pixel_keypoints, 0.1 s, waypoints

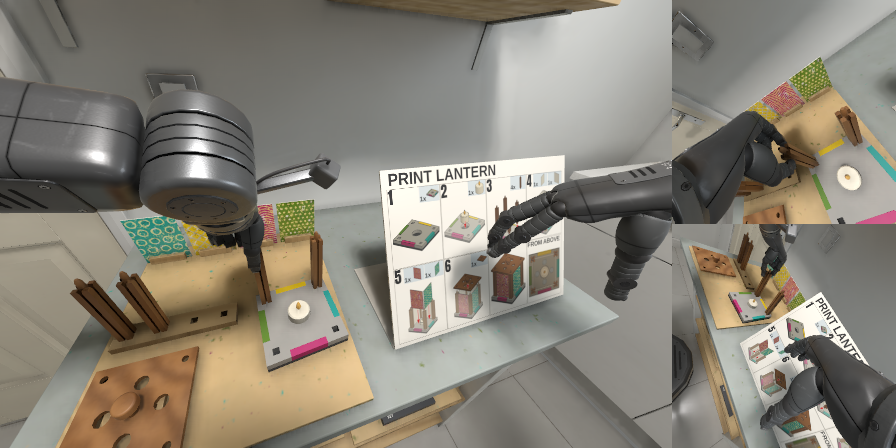R 262 52 273, -4 81 58, -82 -36 45, 96, tips 15 -12 123, 21 106 124, 4 106 125, -13 107 122, -28 104 102. L -132 54 357, -5 81 58, 41 55 -73, 8, tips 15 -31 124, 16 -62 125, 7 -45 62, -10 -43 56, -22 -42 51. Base. Head -10 21. Camera 396, 4 -81 -58

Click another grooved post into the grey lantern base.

R794426490777598499658533497t500500500 L400439484417554481415533494t500505500i500494500m500501504r500500503l501502502 B500500500
